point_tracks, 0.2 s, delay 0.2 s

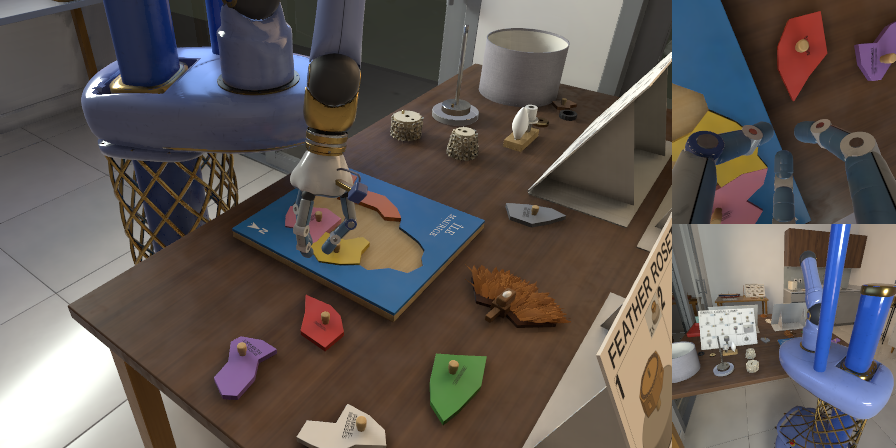R -34 31 851, -12 92 37, -99 -8 -11, 23, tips 0 -20 146, 17 10 146, -17 10 146. Base. Camera 602, 0 -81 -58
0: (321.9, 168.6, 0.807)
1: (327.1, 244.3, 0.853)
2: (299.3, 242.1, 0.849)
3: (0.000, -0.020, 0.146)
4: (0.017, 0.010, 0.146)
5: (-0.017, 0.010, 0.146)
base: (0.000, 0.000, 0.000)

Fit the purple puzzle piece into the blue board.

0: (284.3, 199.4, 0.745)
1: (289.5, 281.9, 0.784)
2: (258.8, 278.9, 0.778)
3: (0.000, -0.019, 0.146)
5: (-0.017, 0.009, 0.147)
